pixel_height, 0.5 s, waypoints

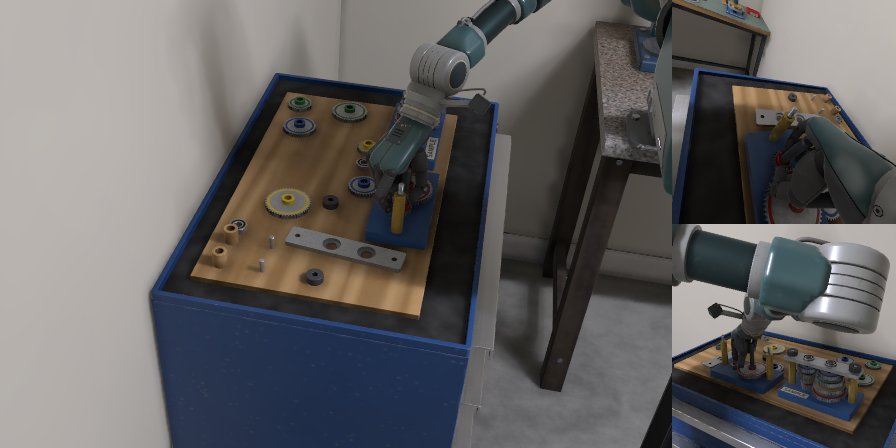R 133 789 1035, 12 98 -15, -77 0 -63, 15, tips 17 26 107, 18 68 109, 6 44 64, -10 42 57, -22 41 52. Base. Camera 831, 2 62 78, 100 -3 0

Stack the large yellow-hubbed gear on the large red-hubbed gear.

R400168115500500500503t500498499i500502499m500499509r500498508l501497507 B500500500
